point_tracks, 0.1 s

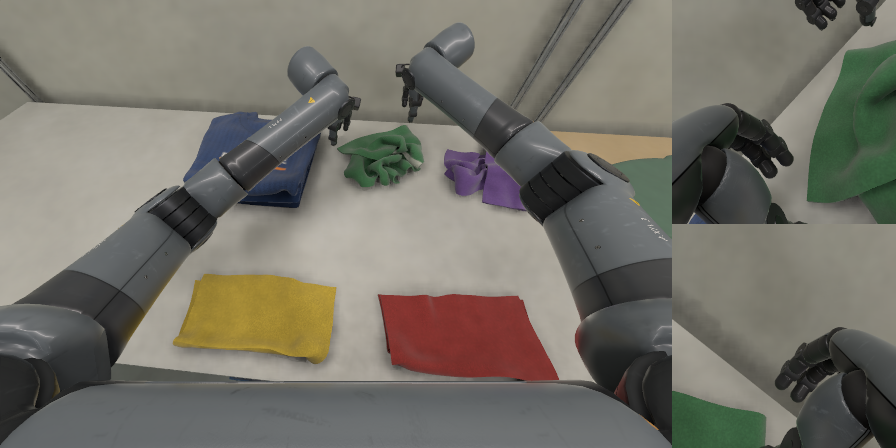R 210 -326 717, 0 54 84, 4 -84 54, 52, tips 17 13 123, 27 81 124, 6 81 124, -16 81 121. L 6 -248 682, 0 56 83, -34 78 -52, 52, tips 17 -13 123, 27 -81 125, 6 -81 124, -16 -82 121. Base. Head 0 55. Camera 1312, 0 -57 -82
0: (421.1, 63.1, 0.616)
1: (410.4, 116.1, 0.698)
2: (407.3, 101.1, 0.736)
3: (0.017, 0.013, 0.123)
4: (0.027, 0.081, 0.124)
5: (0.006, 0.081, 0.124)
6: (-0.016, 0.081, 0.121)
10: (337.5, 87.1, 0.583)
11: (332.7, 139.6, 0.664)
12: (341.6, 123.9, 0.701)
13: (0.017, -0.013, 0.123)
14: (0.027, -0.081, 0.125)
15: (0.006, -0.081, 0.124)
16: (-0.016, -0.082, 0.121)
base: (0.000, 0.000, 0.000)
head: (-0.001, 0.959)

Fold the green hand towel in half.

0: (421.1, 63.2, 0.616)
1: (410.4, 116.2, 0.697)
2: (407.3, 101.2, 0.736)
10: (338.8, 87.4, 0.585)
11: (333.5, 139.7, 0.666)
12: (343.2, 124.2, 0.703)
